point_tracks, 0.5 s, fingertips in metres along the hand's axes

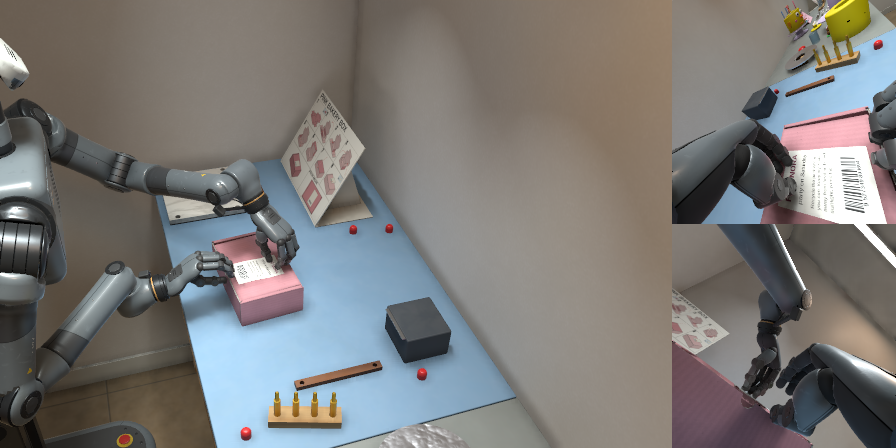R -264 116 1646, 84 21 50, 44 -79 -42, 23, tips 17 27 123, 25 67 125, 6 67 124, -14 67 121. L -151 88 1706, -3 80 60, -85 -33 40, 15, tips 16 -32 123, 25 -63 125, 6 -63 124, -14 -63 121. Base. Camera 2059, 4 -80 -60
0: (174.7, 262.9, 1.586)
1: (219.9, 278.9, 1.655)
2: (226.8, 264.9, 1.636)
3 thumb: (0.017, 0.027, 0.123)
4 index: (0.025, 0.067, 0.125)
5 middle: (0.006, 0.067, 0.124)
6 ring: (-0.014, 0.067, 0.121)
10: (271.9, 219.8, 1.634)
11: (267.5, 256.5, 1.713)
12: (279.0, 261.5, 1.699)
13 thumb: (0.016, -0.032, 0.123)
14 index: (0.025, -0.063, 0.125)
15 middle: (0.006, -0.063, 0.124)
16 ring: (-0.014, -0.063, 0.121)
base: (0.000, 0.000, 0.000)

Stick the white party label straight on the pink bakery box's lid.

0: (188.8, 277.1, 1.530)
1: (223.2, 299.1, 1.618)
2: (235.4, 283.0, 1.609)
3 thumb: (0.017, 0.024, 0.123)
4 index: (0.026, 0.069, 0.125)
5 middle: (0.006, 0.070, 0.124)
6 ring: (-0.015, 0.069, 0.121)
10: (269.5, 222.9, 1.636)
11: (264.6, 259.1, 1.716)
12: (276.7, 264.5, 1.701)
13 thumb: (0.016, -0.029, 0.123)
15 middle: (0.006, -0.063, 0.125)
